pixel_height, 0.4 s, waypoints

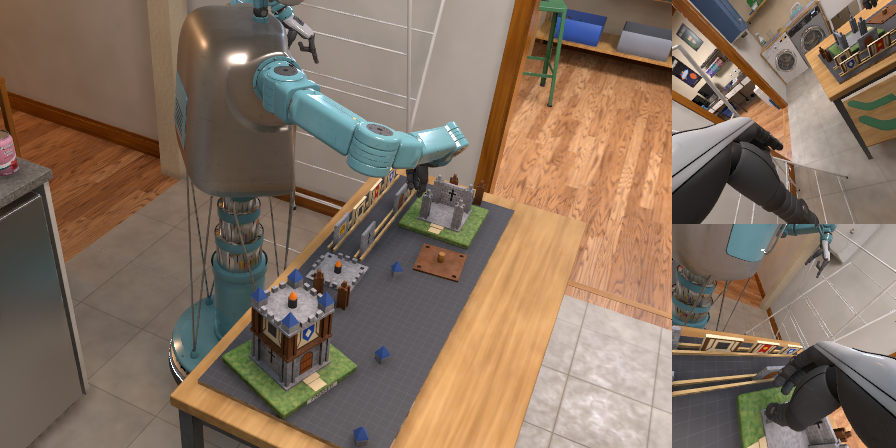R 279 914 1493, 1 100 0, -27 0 96, 21, tips 15 28 124, 23 65 125, 7 65 125. L -53 825 2112, 0 100 0, -100 0 7, 64, tips 15 8 124, 15 -100 126, 6 -43 74. Base. Camera 1059, 4 57 82, 100 -7 0

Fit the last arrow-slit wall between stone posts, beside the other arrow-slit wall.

R388207120500442501501t500499501i500500500m500500500 L300057234500500500499t500499500i500498500m500500500
